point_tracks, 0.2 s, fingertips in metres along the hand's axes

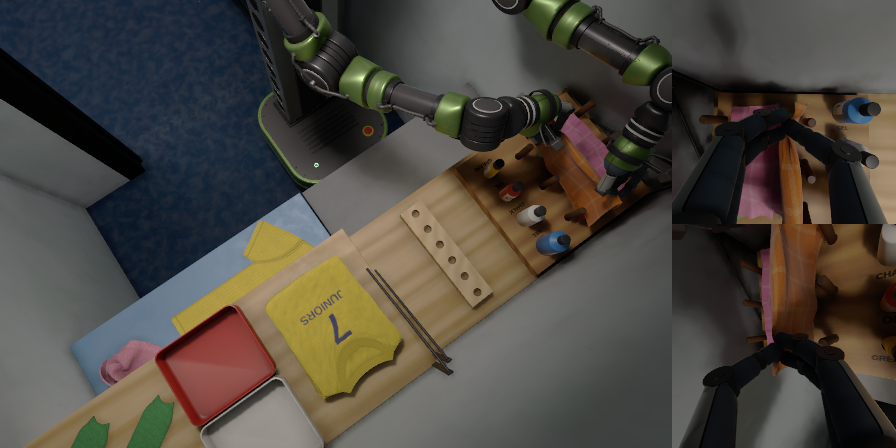R 449 -195 939, 64 10 76, -66 59 47, 0, tips 0 -11 142, 12 -1 146, -12 2 143. L 569 -69 920, 29 53 80, -85 52 -4, 0, tips 0 7 141, 12 -4 145, -12 -4 144. Base. Camera 1376, 0 -19 -98
0: (534.4, 112.1, 0.847)
1: (556.0, 125.6, 0.934)
2: (547.5, 132.2, 0.943)
3 thumb: (0.000, -0.011, 0.142)
4 index: (0.012, -0.001, 0.146)
5 middle: (-0.012, 0.002, 0.143)
10: (629.4, 150.2, 0.824)
11: (611.5, 191.4, 0.919)
12: (619.7, 186.3, 0.920)
13 thumb: (0.000, 0.007, 0.141)
14 index: (0.012, -0.004, 0.145)
15 middle: (-0.012, -0.004, 0.144)
base: (0.000, 0.000, 0.000)

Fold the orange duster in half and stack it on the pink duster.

0: (537.6, 110.6, 0.858)
1: (558.2, 124.2, 0.946)
2: (549.7, 130.8, 0.955)
3 thumb: (0.000, 0.004, 0.136)
4 index: (0.012, -0.016, 0.137)
5 middle: (-0.012, -0.006, 0.139)
10: (629.0, 150.3, 0.834)
11: (612.0, 190.2, 0.931)
12: (620.2, 185.1, 0.931)
13 thumb: (0.000, -0.004, 0.136)
14 index: (0.012, 0.007, 0.139)
15 middle: (-0.012, 0.006, 0.139)
